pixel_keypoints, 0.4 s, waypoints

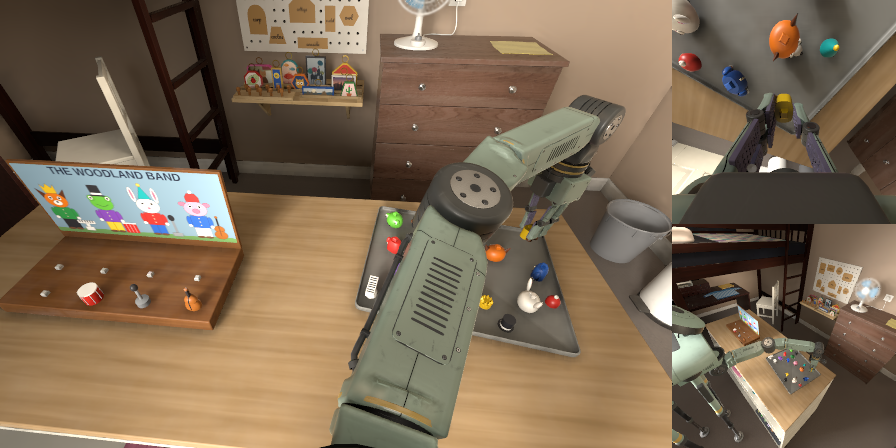R 439 4 720, 0 75 67, -35 -63 70, 21. Base. Head 5 42. Camera 1354, 0 -74 -67

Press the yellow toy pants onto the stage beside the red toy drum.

R723425484702500490691488481 B500500500 E504500
